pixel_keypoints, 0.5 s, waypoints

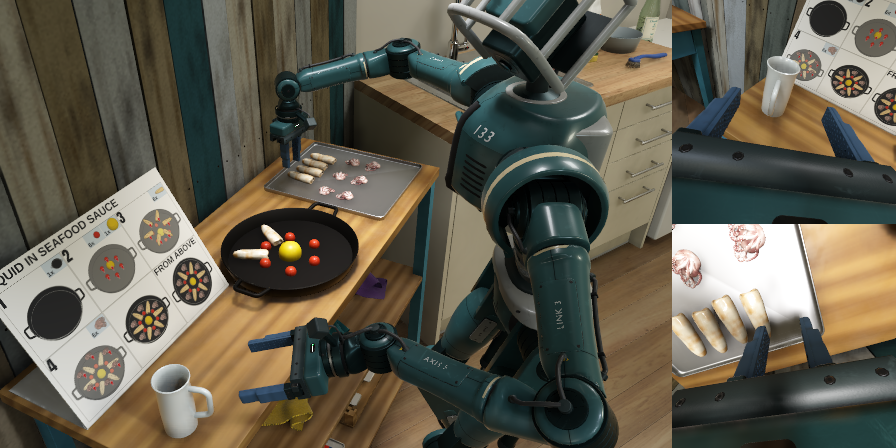R -121 -174 1647, 1 83 56, -54 47 -69, 36. L -133 232 967, -97 20 16, 2 -57 82, 94. Base. Camera 871, -1 -83 -56

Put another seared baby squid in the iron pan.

R456342525464395525453408525 L488698501 B500500500
